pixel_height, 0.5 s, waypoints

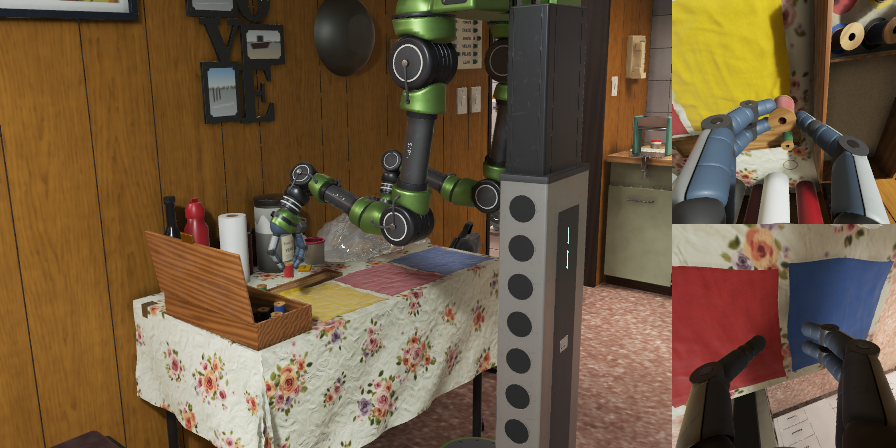R 181 529 2146, 22 95 22, 66 -31 68, 39, tips 0 -29 145, 12 27 147, -12 27 147. L -148 512 1791, 0 100 1, -83 0 -55, 20, tips 0 19 145, 12 -17 147, -12 -19 146. Base. Camera 647, -1 22 98, 100 3 0

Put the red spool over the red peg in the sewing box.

R396234118500500500501t500500500i500500500m500500500 L290279133498477500485t500491496i500509497m500508497
